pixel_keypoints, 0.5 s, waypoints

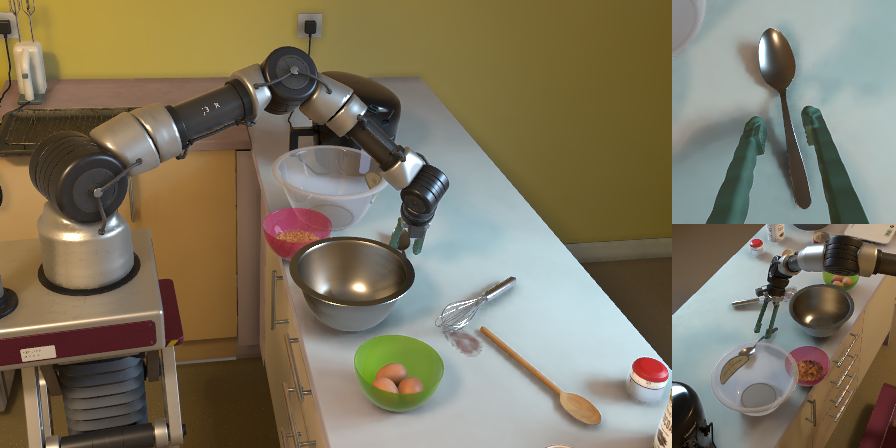R 155 51 1706, -6 45 89, 100 5 5, 36. Camera 940, 6 -86 -50

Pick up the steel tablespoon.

R574511511554546510579547510
